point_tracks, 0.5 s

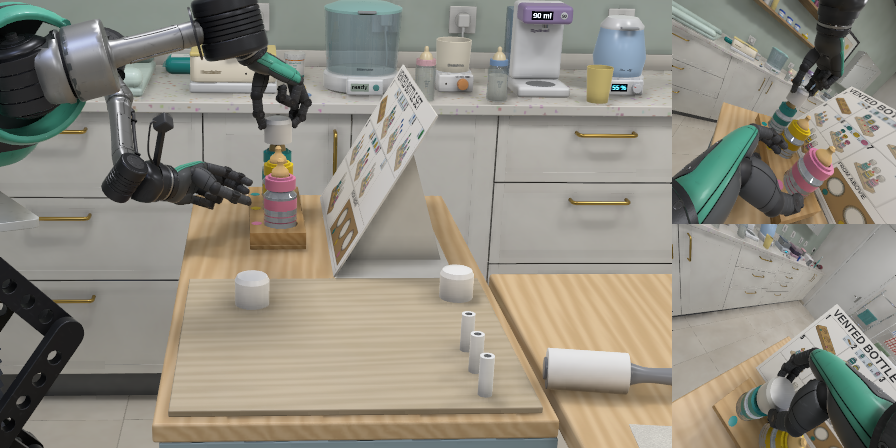R -105 -188 2035, -2 95 32, 89 -13 43, 44, tips 15 17 124, 24 76 126, 7 76 125, -10 43 56, -22 42 51. L -157 -54 1894, 92 34 20, 9 32 -94, 66, tips 15 -6 124, 24 -87 126, 7 -88 125, -10 -40 66, -22 -39 59. Base. Camera 642, 2 -95 -32
0: (277.3, 53.9, 1.996)
1: (260.7, 121.1, 2.021)
2: (293.0, 118.1, 2.049)
3: (0.015, 0.017, 0.124)
4: (0.024, 0.076, 0.126)
5: (0.007, 0.076, 0.125)
6: (-0.010, 0.043, 0.056)
7: (-0.022, 0.042, 0.051)
10: (175.1, 166.7, 1.870)
11: (242.6, 199.0, 1.853)
12: (242.0, 184.0, 1.935)
13: (0.015, -0.006, 0.124)
14: (0.024, -0.087, 0.126)
15: (0.007, -0.088, 0.125)
16: (-0.010, -0.040, 0.066)
17: (-0.022, -0.039, 0.059)
base: (0.000, 0.000, 0.000)

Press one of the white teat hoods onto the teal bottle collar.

0: (277.3, 55.1, 1.997)
1: (264.5, 122.0, 2.025)
2: (289.4, 119.6, 2.046)
3: (0.016, 0.029, 0.123)
4: (0.023, 0.070, 0.125)
5: (0.007, 0.071, 0.124)
7: (-0.021, 0.041, 0.051)
10: (175.1, 166.7, 1.870)
11: (242.7, 199.1, 1.854)
12: (242.1, 184.0, 1.935)
16: (-0.010, -0.040, 0.065)
17: (-0.021, -0.039, 0.059)
